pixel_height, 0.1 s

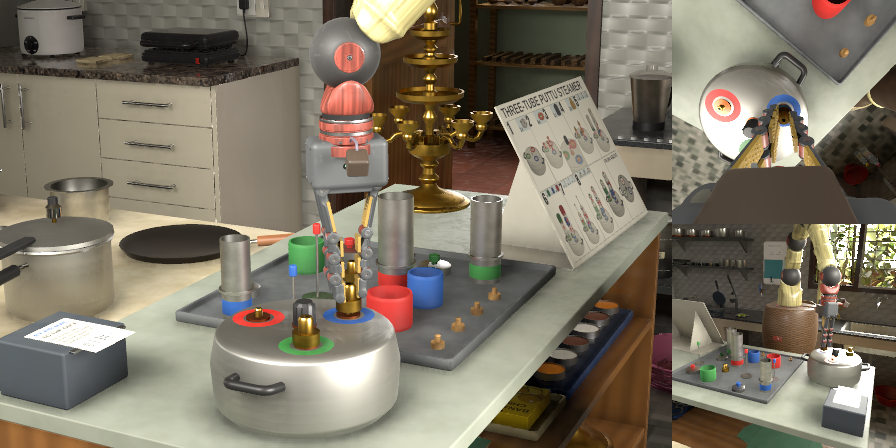R 11 427 1301, 1 100 0, 98 -1 19, 16. Base. Camera 571, 0 26 96, 100 1 0

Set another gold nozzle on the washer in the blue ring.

R348282142501552500494 B500500500
